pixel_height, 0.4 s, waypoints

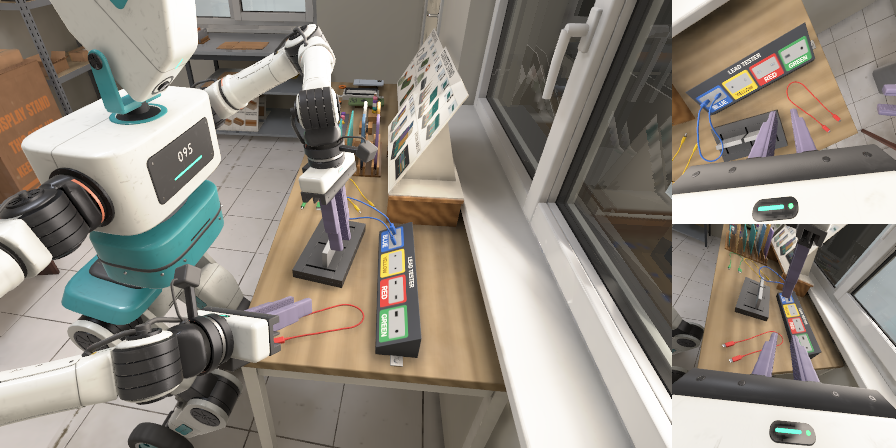R -66 493 425, 52 47 72, 85 -33 -40, 25. L 7 491 592, 14 99 -7, -43 -1 -90, 25. Base. Camera 657, 0 61 79, 100 0 0

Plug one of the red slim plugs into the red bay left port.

R282308138485531534504 L337228189477535494503 B500500500
